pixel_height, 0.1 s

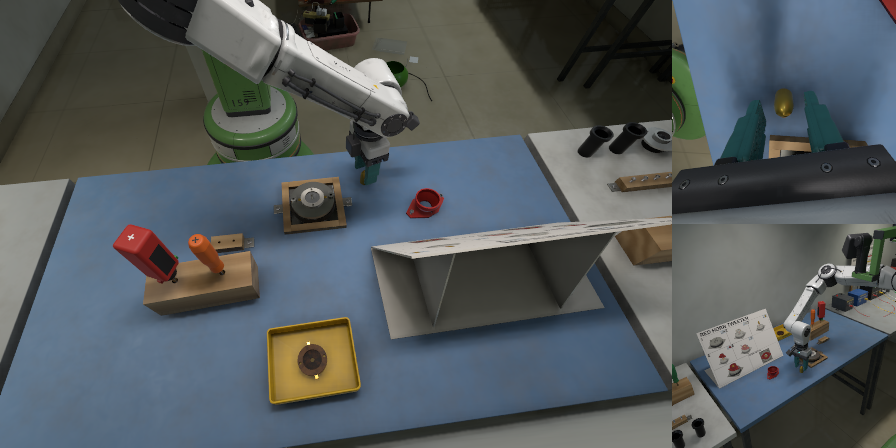R 65 598 509, 0 100 0, 39 0 -92, 42. Base. Camera 638, -1 85 52, 100 1 0

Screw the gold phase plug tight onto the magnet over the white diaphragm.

R364174025 B500500500
